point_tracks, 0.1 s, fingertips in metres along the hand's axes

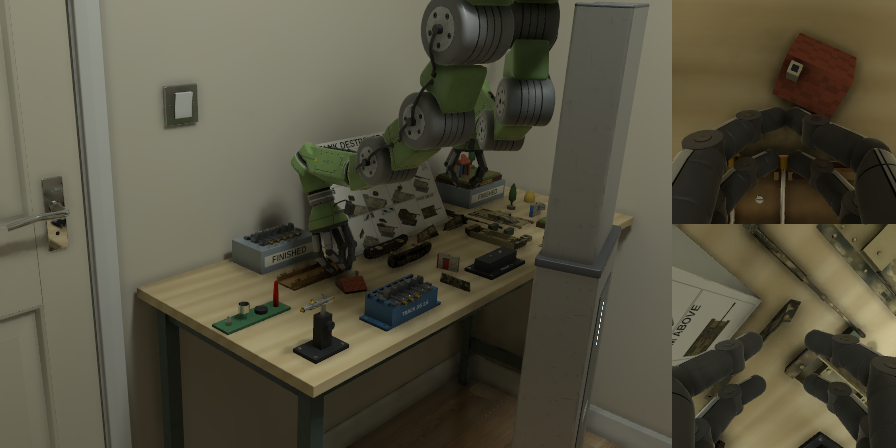R 365 -122 1994, -3 94 33, 100 3 1, 29, tips 18 -22 146, 18 23 147, -18 22 147, -18 -22 147. L 11 97 1647, 28 96 2, -69 21 -69, 0, tips 18 7 146, 18 -6 146, -18 -10 147, -18 10 147. Base. Camera 658, 3 -94 -33
0: (467.8, 138.3, 1.955)
1: (455.1, 179.7, 1.994)
2: (472.4, 180.3, 1.994)
3 thumb: (0.018, -0.022, 0.146)
4 index: (0.018, 0.023, 0.147)
5 middle: (-0.018, 0.022, 0.147)
6 ring: (-0.018, -0.022, 0.147)
10: (325.6, 215.3, 1.645)
11: (336.8, 265.7, 1.640)
12: (342.6, 263.5, 1.654)
13 thumb: (0.018, 0.007, 0.146)
14 index: (0.018, -0.006, 0.146)
15 middle: (-0.018, -0.010, 0.147)
16 ring: (-0.018, 0.010, 0.147)
base: (0.000, 0.000, 0.000)

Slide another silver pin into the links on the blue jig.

3 thumb: (0.018, -0.023, 0.146)
5 middle: (-0.018, 0.023, 0.147)
10: (326.0, 209.6, 1.639)
11: (337.2, 260.1, 1.635)
12: (343.0, 258.0, 1.649)
13 thumb: (0.018, 0.005, 0.145)
14 index: (0.018, -0.001, 0.144)
15 middle: (-0.018, -0.003, 0.145)
16 ring: (-0.018, 0.003, 0.145)
